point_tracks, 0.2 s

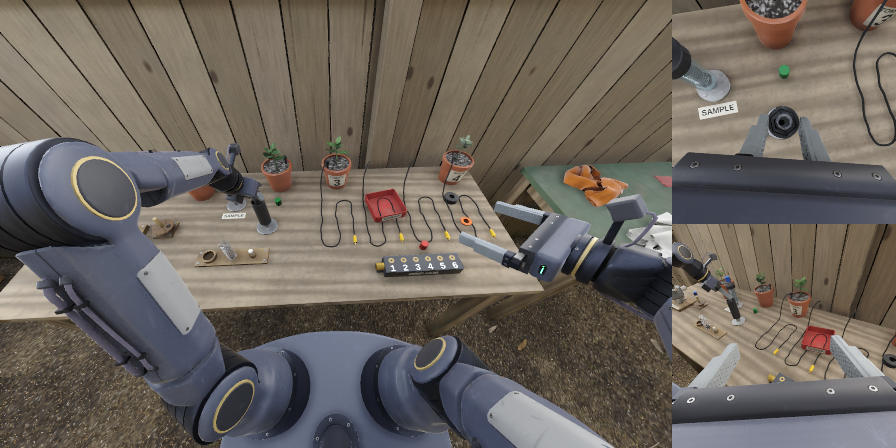R 280 -2 419, -57 -37 74, 79 -49 36, 110. L -261 -89 716, 11 16 98, 97 18 -14, 36. Base. Head -1 52. Camera 683, 0 -61 -79
0: (570.4, 252.1, 0.331)
1: (464.3, 240.0, 0.396)
2: (502.8, 206.0, 0.443)
10: (232.2, 182.3, 0.598)
11: (261.3, 196.6, 0.712)
12: (245.1, 193.7, 0.719)
base: (0.000, 0.000, 0.000)
head: (-0.013, 0.915)

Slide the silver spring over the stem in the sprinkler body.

0: (570.6, 252.4, 0.331)
1: (464.4, 240.2, 0.396)
2: (502.9, 206.1, 0.442)
10: (225.1, 179.4, 0.566)
11: (256.7, 194.8, 0.680)
12: (240.0, 191.7, 0.688)
